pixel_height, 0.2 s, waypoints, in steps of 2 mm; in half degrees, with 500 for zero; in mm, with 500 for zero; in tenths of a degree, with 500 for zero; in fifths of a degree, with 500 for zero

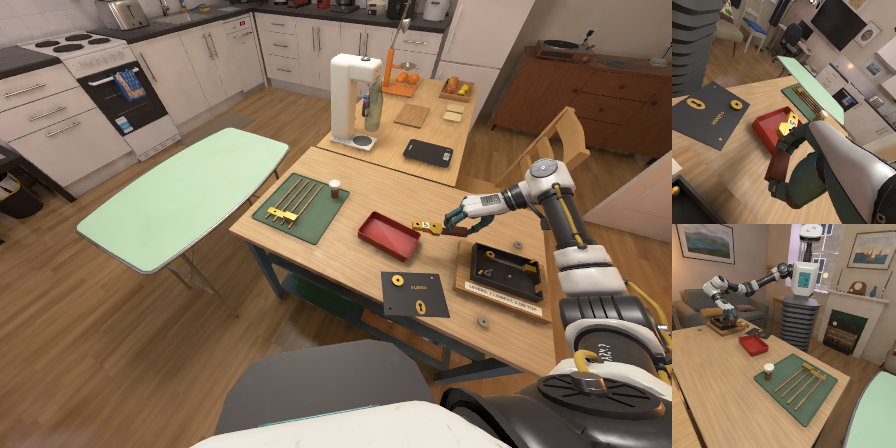R 375 538 405, -12 99 3, -98 -12 17, 44, tips 15 19 124, 24 78 126, 7 78 125, -10 43 56, -22 42 51. Base. Head -8 49. Camera 1425, 0 78 62, 100 0 0

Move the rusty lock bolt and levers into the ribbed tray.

R459228444500500501485t503536488i498480495m499480492r500500500l501500500 B501502503
